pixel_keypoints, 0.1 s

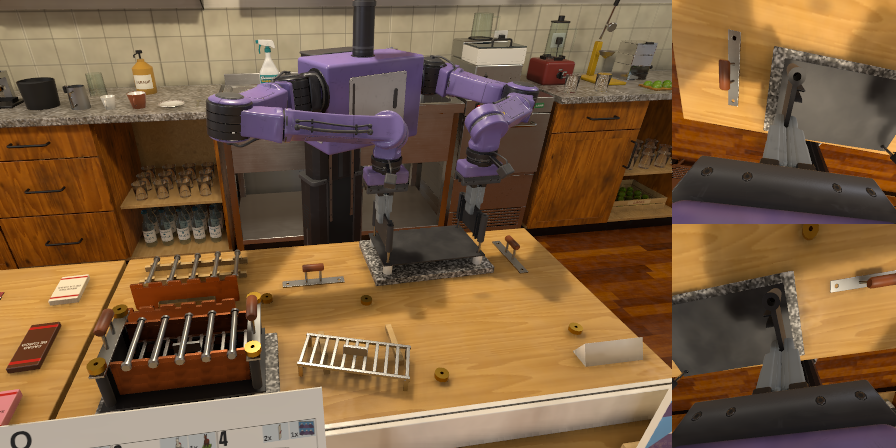R 112 -18 1039, -1 87 50, -98 8 -16, 4. L 338 -41 1075, 1 87 49, -99 9 -14, 4. Base. Camera 636, 0 -87 -49

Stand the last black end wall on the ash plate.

R548434514548502513542503514 L640423514629490514636489513 B500500500
